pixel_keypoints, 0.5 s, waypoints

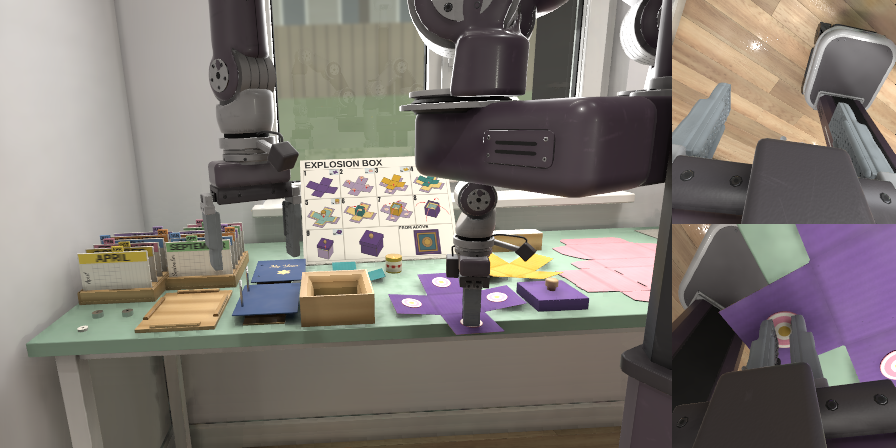R 249 170 814, 4 97 23, 21 -23 95, 15. L -107 38 589, 3 97 23, 89 -13 43, 94. Base. Camera 375, -3 -97 -23

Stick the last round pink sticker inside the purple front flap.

R635547501634645502632633501 L413406500459531499377551499
